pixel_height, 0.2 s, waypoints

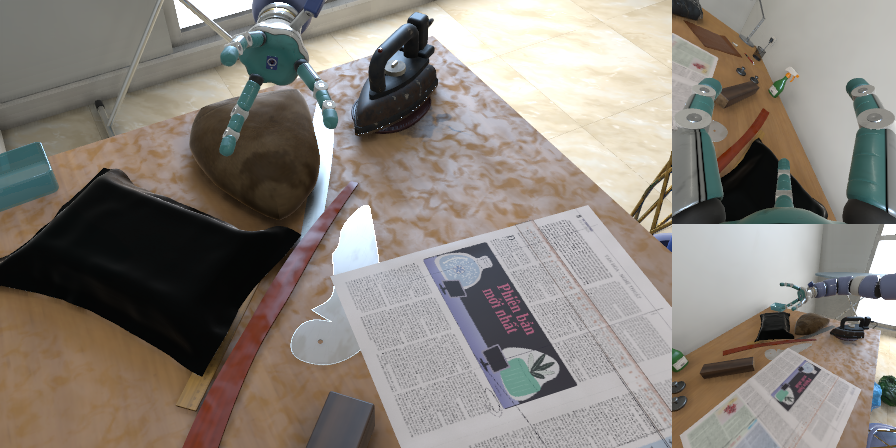R -113 527 702, -7 7 -99, -98 -18 6, 142, tips 0 -82 147, 71 41 147, -71 41 147. Camera 795, -3 72 69, 100 5 0

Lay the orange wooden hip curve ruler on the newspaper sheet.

R262108268500500500500
